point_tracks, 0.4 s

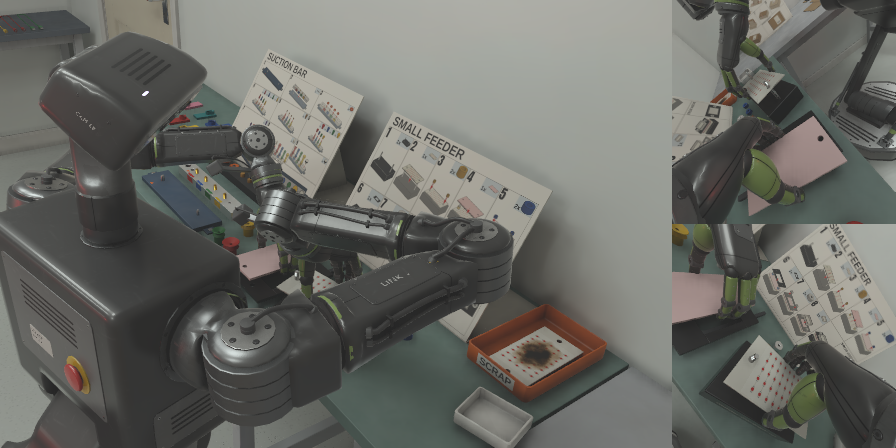R -16 120 1148, 8 90 43, 59 -39 71, 78, tips 16 0 125, 21 92 126, 4 93 125, -12 87 122, -27 90 109. L -122 63 1316, -8 88 46, -56 -43 71, 79, tips 15 -1 125, 21 -95 125, 4 -95 125, -12 -95 122, -27 -91 108. Base. Camera 1563, 5 -86 -50
0: (319.4, 230.2, 1.096)
1: (308.1, 306.6, 1.113)
2: (342.2, 279.9, 1.183)
3: (0.016, 0.000, 0.125)
4: (0.021, 0.092, 0.126)
5: (0.004, 0.093, 0.125)
6: (-0.012, 0.087, 0.122)
7: (-0.027, 0.090, 0.109)
10: (275.4, 200.3, 1.260)
11: (260.5, 243.8, 1.351)
12: (285.8, 267.1, 1.281)
13: (0.015, -0.001, 0.125)
14: (0.021, -0.095, 0.125)
15: (0.004, -0.095, 0.125)
16: (-0.012, -0.095, 0.122)
17: (-0.027, -0.091, 0.108)
base: (0.000, 0.000, 0.000)

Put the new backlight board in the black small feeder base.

0: (316.8, 231.7, 1.102)
1: (311.4, 306.4, 1.121)
2: (340.2, 283.6, 1.180)
3: (0.016, 0.033, 0.123)
4: (0.021, 0.075, 0.126)
5: (0.005, 0.082, 0.124)
6: (-0.012, 0.086, 0.122)
7: (-0.027, 0.091, 0.109)
10: (275.3, 200.2, 1.260)
11: (262.3, 245.4, 1.346)
12: (283.7, 265.2, 1.286)
13: (0.015, -0.014, 0.126)
14: (0.021, -0.089, 0.126)
15: (0.004, -0.091, 0.125)
16: (-0.012, -0.094, 0.122)
